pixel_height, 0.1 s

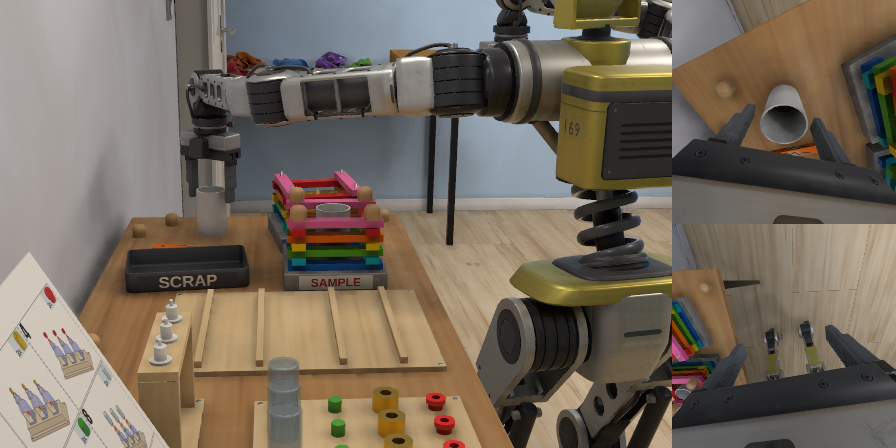R 335 266 1763, 0 100 0, 97 0 25, 110. L -239 437 1717, 0 100 0, 86 0 -51, 78. Base. Camera 509, 0 28 96, 100 -1 0

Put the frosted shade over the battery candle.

L211192072500500500497 B500500500
